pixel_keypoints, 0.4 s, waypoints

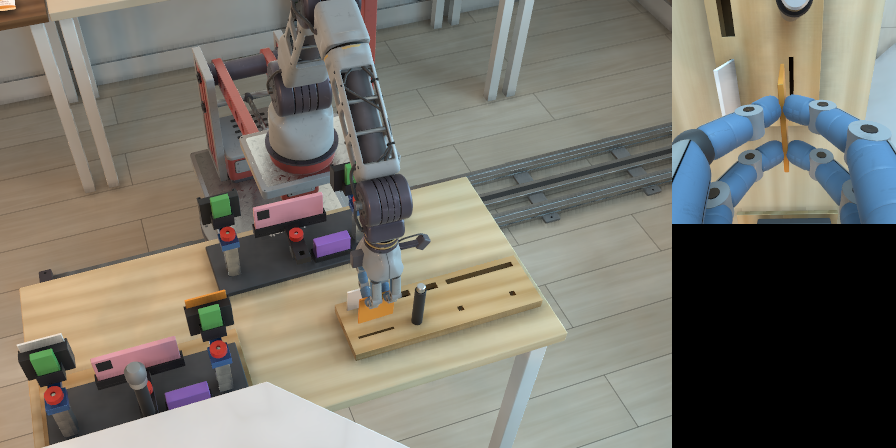R 76 129 1472, 0 67 74, 32 71 -63, 0, tips 18 -8 146, 18 7 146, -18 8 146, -18 -7 147. Base. Camera 1311, 0 -67 -74

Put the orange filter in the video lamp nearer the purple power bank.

R530404509526469509530481509t500509496i500484492m500485493r500516492 B500500500
